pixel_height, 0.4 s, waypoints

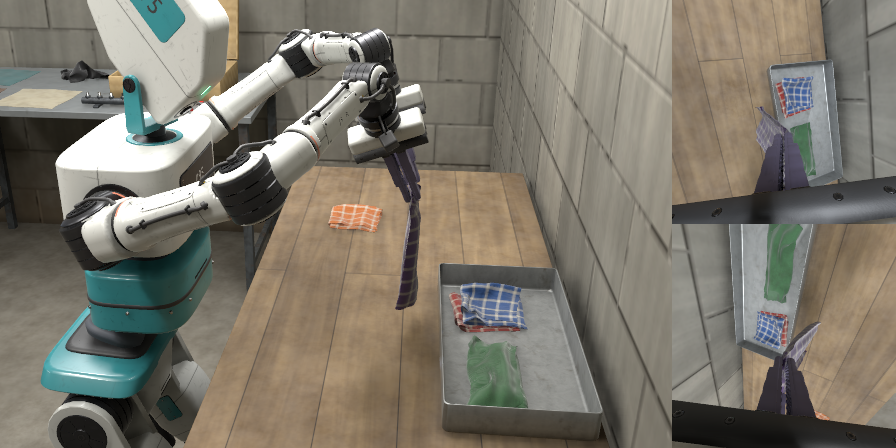R 137 546 1358, 35 87 34, -94 34 9, 7. L 146 549 1449, 33 94 -3, 94 -33 -10, 4. Base. Camera 876, 0 41 91, 100 0 0

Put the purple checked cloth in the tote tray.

R460181329499500479499 L458166325497500479502 B500500500
